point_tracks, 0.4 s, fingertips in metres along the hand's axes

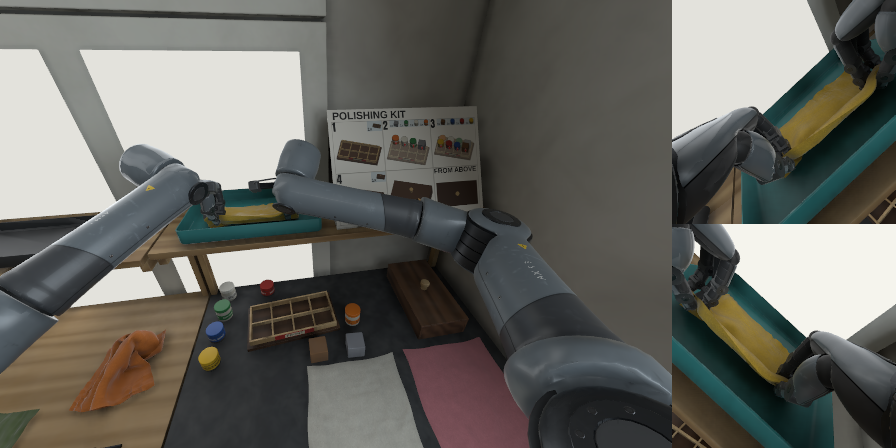R -132 -30 674, -6 76 64, -33 -62 71, 0, tips 15 37 124, 24 52 125, 6 51 126, -13 48 121. L -303 -17 647, 0 76 65, 1 65 -76, 0, tips 17 -37 123, 24 -52 124, 6 -53 125, -13 -48 121. Base. Head -25 32. Camera 720, 0 -85 -53
0: (282.1, 171.5, 0.597)
1: (286.1, 214.0, 0.667)
2: (284.7, 209.6, 0.681)
3 thumb: (0.015, 0.037, 0.124)
4 index: (0.024, 0.052, 0.125)
5 middle: (0.006, 0.051, 0.126)
6 ring: (-0.013, 0.048, 0.121)
10: (200.0, 175.1, 0.569)
11: (215.1, 218.9, 0.639)
12: (217.8, 213.9, 0.655)
13 thumb: (0.017, -0.037, 0.123)
14 index: (0.024, -0.052, 0.124)
15 middle: (0.006, -0.053, 0.125)
16 ring: (-0.013, -0.048, 0.121)
base: (0.000, 0.000, 0.000)
head: (-0.438, 0.559)

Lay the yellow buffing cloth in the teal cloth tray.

0: (282.1, 171.8, 0.598)
1: (287.1, 216.9, 0.660)
2: (283.9, 207.4, 0.690)
3 thumb: (0.017, 0.026, 0.123)
4 index: (0.025, 0.067, 0.125)
5 middle: (0.006, 0.067, 0.124)
6 ring: (-0.014, 0.062, 0.121)
10: (200.0, 175.1, 0.569)
11: (213.4, 221.7, 0.631)
12: (219.3, 211.2, 0.663)
13 thumb: (0.016, -0.026, 0.124)
14 index: (0.025, -0.067, 0.125)
15 middle: (0.006, -0.067, 0.125)
16 ring: (-0.014, -0.063, 0.121)
